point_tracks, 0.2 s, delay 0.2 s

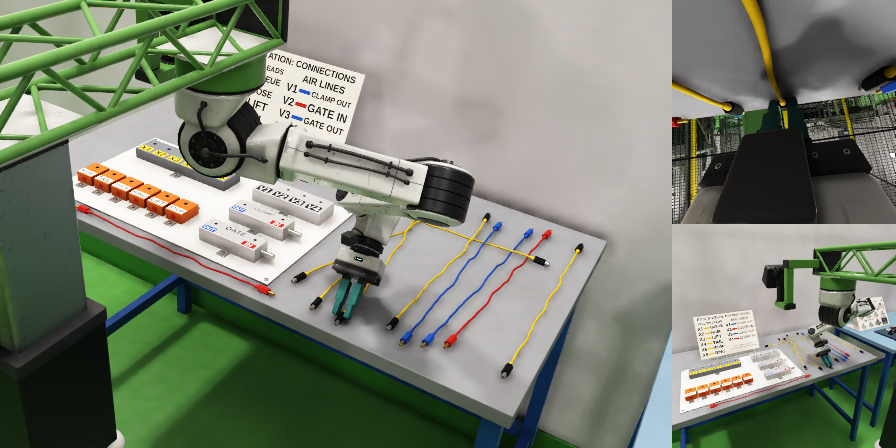R 14 177 1512, -35 92 -19, 91 28 -31, 15. Base. Camera 1813, 8 -85 -53
0: (362.2, 255.3, 1.535)
1: (334.3, 307.4, 1.518)
2: (349.8, 312.8, 1.507)
base: (0.000, 0.000, 0.000)

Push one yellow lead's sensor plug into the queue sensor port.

0: (363.8, 234.5, 1.522)
1: (339.9, 288.5, 1.506)
2: (349.0, 291.5, 1.500)
